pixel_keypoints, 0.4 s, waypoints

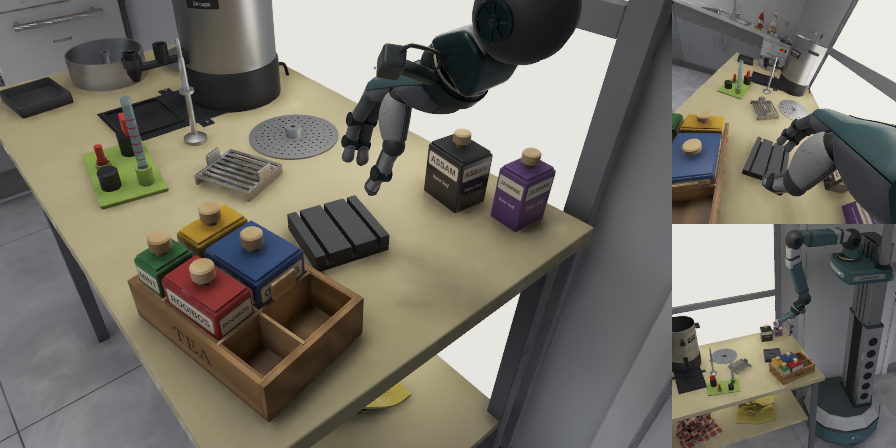R 32 -62 590, -32 80 52, -25 -59 76, 46, tips 16 16 124, 24 77 125, 6 77 125. Camera 473, -1 -79 -62

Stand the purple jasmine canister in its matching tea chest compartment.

R700234579643392592641349591t500500500i500501500m500500500
